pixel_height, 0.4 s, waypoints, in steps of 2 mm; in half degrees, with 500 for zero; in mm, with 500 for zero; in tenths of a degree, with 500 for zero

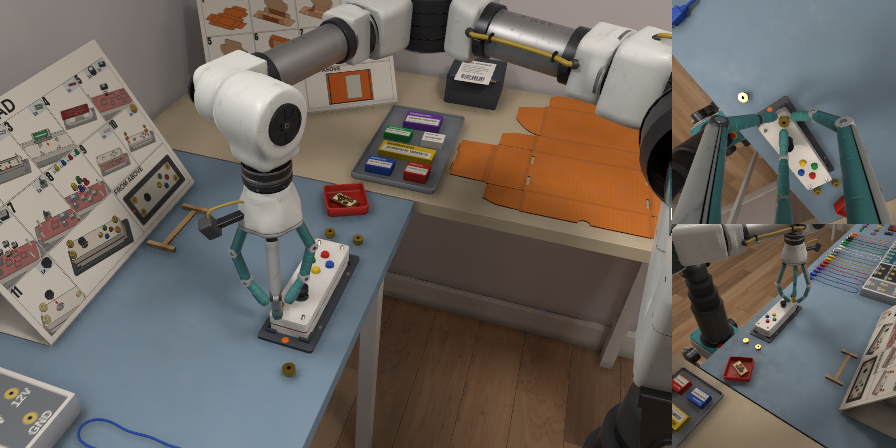R -78 615 602, 0 100 0, -11 0 99, 24, tips 0 -18 199, 16 10 199, -17 9 199. Base. Camera 1470, 0 62 78, 100 -1 0

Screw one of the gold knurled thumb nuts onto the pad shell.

R276301427500363500499t500501500i500500500m501499500 B500500500
